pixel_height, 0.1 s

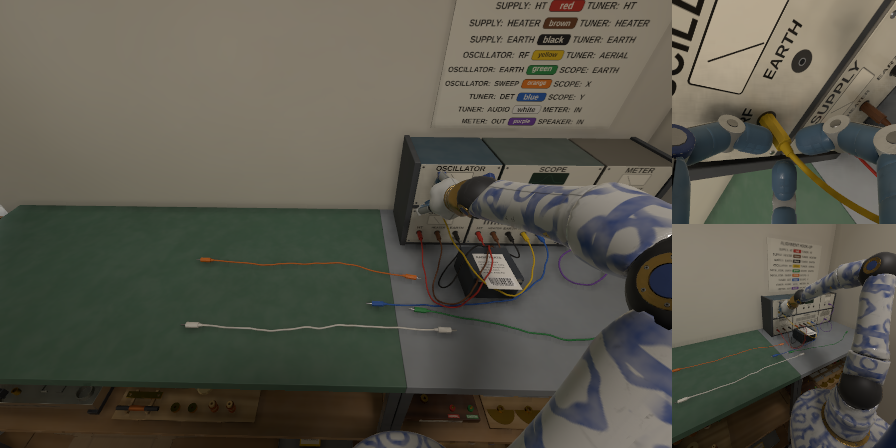R 254 438 640, 2 58 82, -1 82 -58, 19, tips 0 -18 133, 15 9 133, -15 9 132. Base. Head 1 39. Camera 620, 0 63 78, 100 0 0

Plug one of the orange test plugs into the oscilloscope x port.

R435199185499501500498t500500500i500500500m500500500 B500500500 E500500
